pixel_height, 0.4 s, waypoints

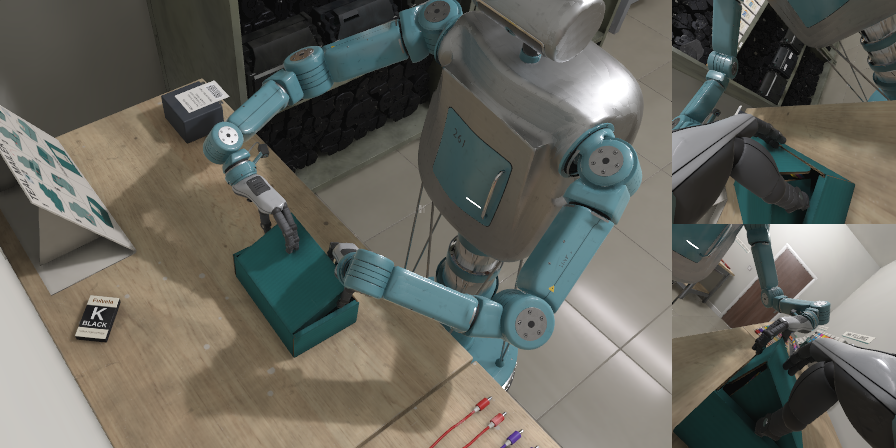R -58 1055 822, 25 90 -37, 58 -44 -68, 78, tips 15 1 125, 19 94 125, 4 93 125. L 63 1075 729, -19 98 2, 15 4 -99, 78, tips 12 -5 125, 21 -97 126, 5 -100 125. Base. Camera 1169, 4 77 63, 100 -5 0

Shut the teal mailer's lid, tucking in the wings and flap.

R281238109502494505501t500500500i503499501m500500500 L343279102498499498513t503512499i500497500m499499500 B500500500
